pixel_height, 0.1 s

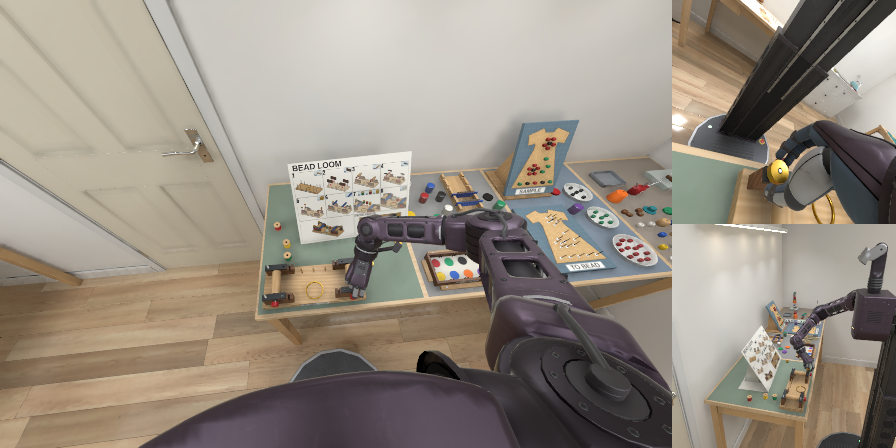R 74 661 233, 0 100 0, -34 0 -94, 30, tips 13 18 104, 20 60 105, 5 61 105, -8 34 56, -18 33 50. Base. Head -8 55. Camera 748, 0 82 57, 100 0 0

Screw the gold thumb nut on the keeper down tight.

R360286086500500500499t500500500i500500500m500499500r500500499l500500500 B500500500 E499500
